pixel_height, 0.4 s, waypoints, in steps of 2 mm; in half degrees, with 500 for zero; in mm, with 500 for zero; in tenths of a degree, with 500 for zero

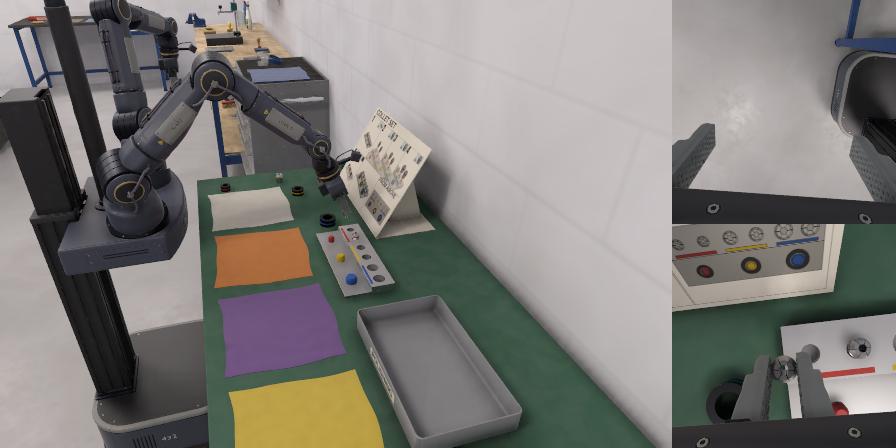R 27 654 1189, 37 93 9, 24 0 -97, 20. L -622 466 1814, 0 100 0, 28 0 -96, 110. Base. Camera 1596, 0 51 86, 100 0 0

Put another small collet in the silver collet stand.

R349214467500500500481 L175088565500500500500 B500500500
